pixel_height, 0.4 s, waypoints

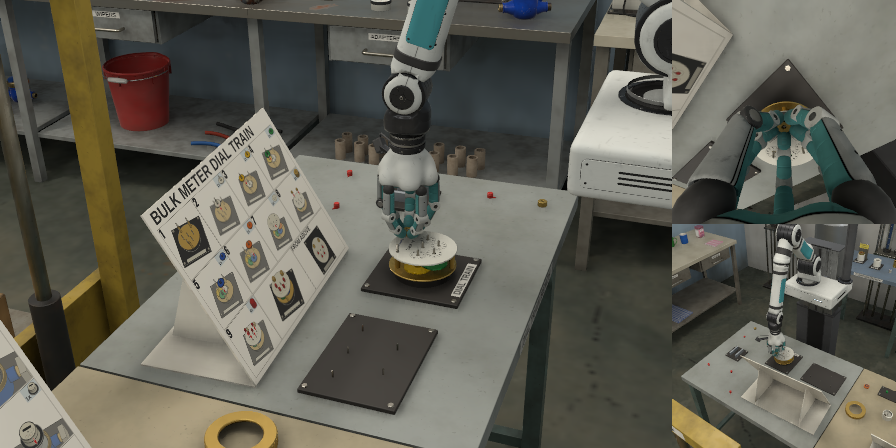R 96 774 1423, 0 100 0, 88 0 -47, 13, tips 0 -14 147, 13 -5 147, 9 12 147, -9 12 147, -14 -4 146. Base. Camera 852, -2 47 88, 100 4 0

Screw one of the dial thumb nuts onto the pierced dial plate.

R407227077500501500487t500509495i490503494m492490493r506490494l510504494 B500500500
